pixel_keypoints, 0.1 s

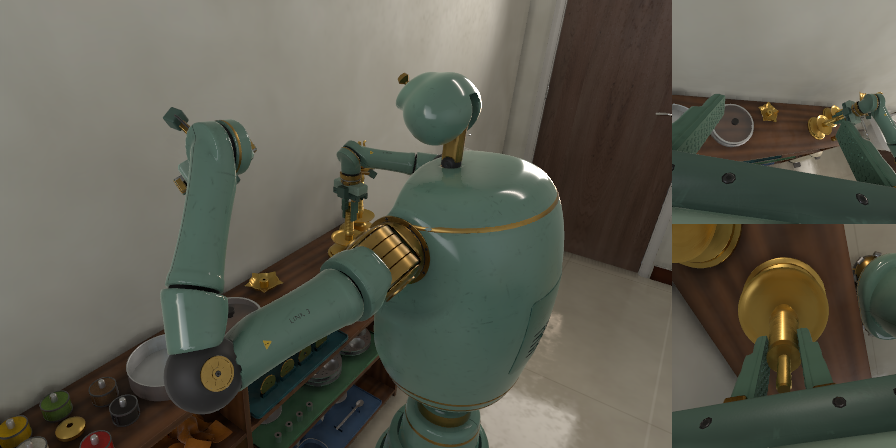R 45 -27 1543, -1 89 46, 70 33 -63, 27. L -216 -95 836, -27 3 96, 81 -54 24, 110. Base. Camera 1621, 2 -89 -45

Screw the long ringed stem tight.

R513436500511482501515490499 L381404499 B500500500
